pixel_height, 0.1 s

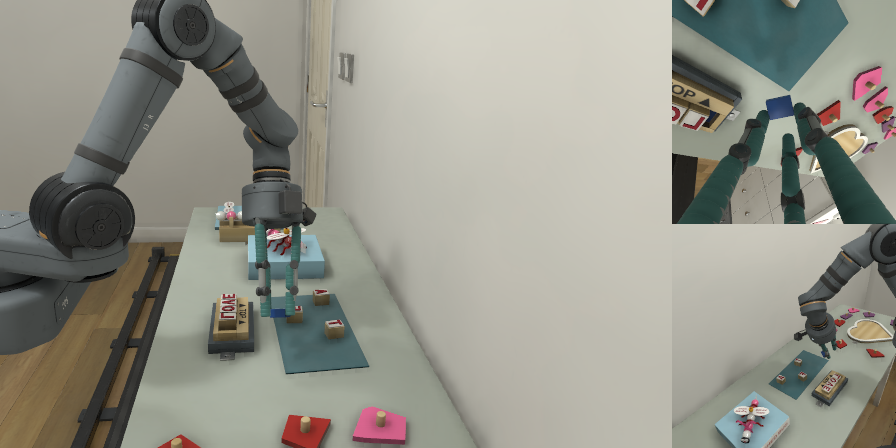R -80 411 772, 8 89 -46, 100 -4 9, 35. Camera 508, 2 32 95, 100 -5 0

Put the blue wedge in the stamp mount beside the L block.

R252306097477473515499
